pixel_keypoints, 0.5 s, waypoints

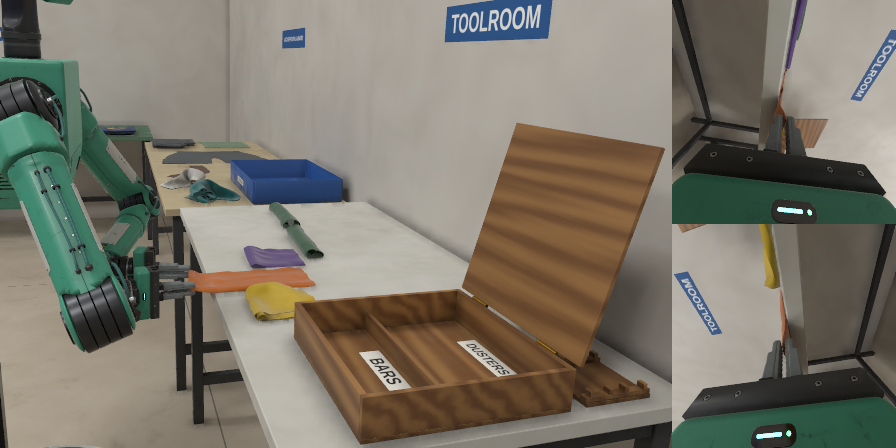R -338 149 1484, 89 -5 46, -6 97 23, 6. L -374 117 1591, 99 3 14, 7 -97 -24, 6. Base. Camera 1378, 4 -97 -24

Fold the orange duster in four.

R301605501354592501354604500 L299570501349567501349578500 B499500500
